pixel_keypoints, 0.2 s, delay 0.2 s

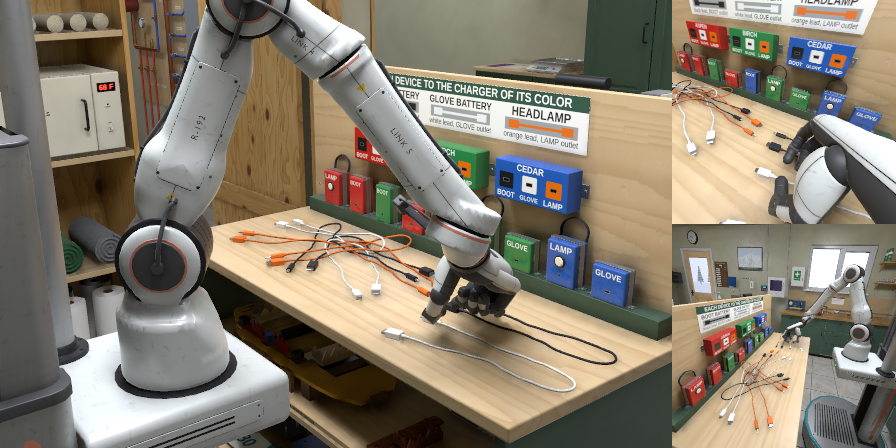R 187 150 1326, -27 76 59, 72 -25 65, 12, tips 25 43 154, 25 91 156, 9 62 105, -14 57 94, -30 56 84. Base. Camera 570, -2 -95 -30

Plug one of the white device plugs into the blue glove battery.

R622562522589644519603634521t500498500i500502500m500500500r500500500l500500500
